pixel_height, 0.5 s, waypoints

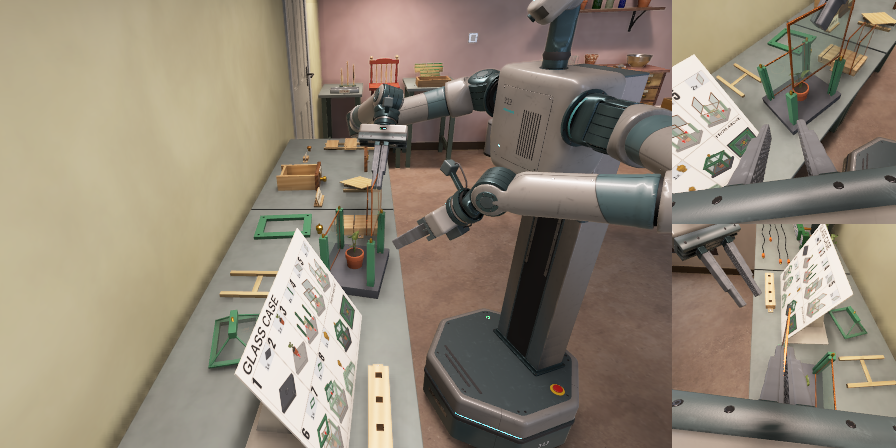R 92 422 964, -18 70 -69, -97 0 25, 2. L 143 481 780, -50 69 53, 73 0 68, 40. Base. Camera 724, -2 49 87, 100 4 0

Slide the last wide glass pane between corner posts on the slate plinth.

R376191277500499500498 L405238242500500500500 B500500500
